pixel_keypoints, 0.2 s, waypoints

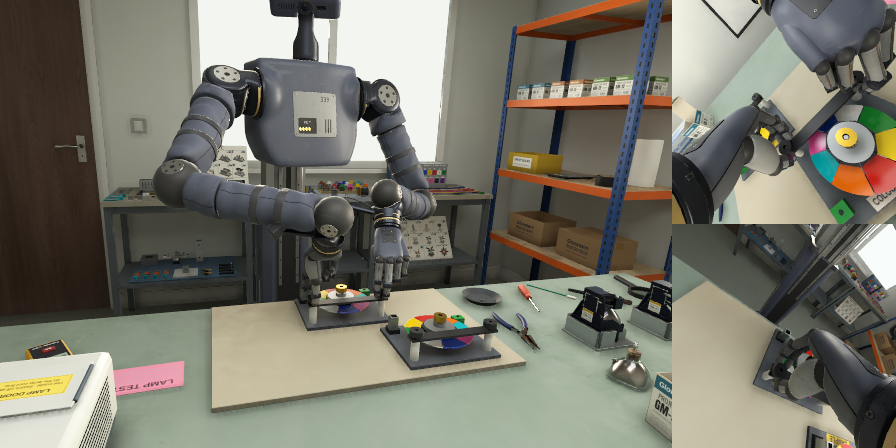R -47 151 887, -3 97 24, -21 -24 95, 21, tips 15 28 125, 24 64 126, 6 64 126, -10 40 66, -21 39 60. L 98 144 930, -4 97 24, -3 -25 97, 19, tips 15 -30 124, 24 -63 126, 7 -65 126, -10 -40 66, -22 -39 59. Base. Camera 444, 3 -97 -24

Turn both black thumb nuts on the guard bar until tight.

R478524501473610505478600498t500503499i499497500m500496500r500500500l500500500 L547519500546592496541600505t500502500i500504500m500501499r500500499l500500500 B500500500
